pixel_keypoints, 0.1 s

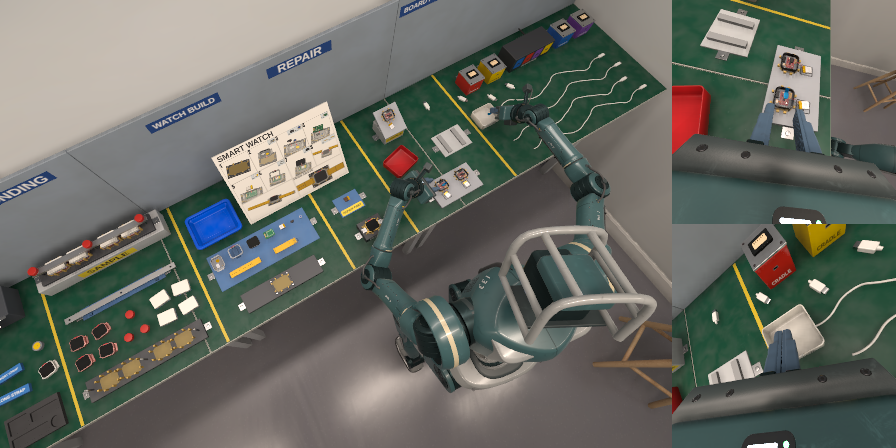R 611 -439 1459, -31 -34 89, 95 -14 28, 0. L 348 -139 1356, 66 -14 73, 50 81 -30, 28. Base. Camera 2159, -2 -34 -94

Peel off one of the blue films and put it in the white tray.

R678332506 L578444500
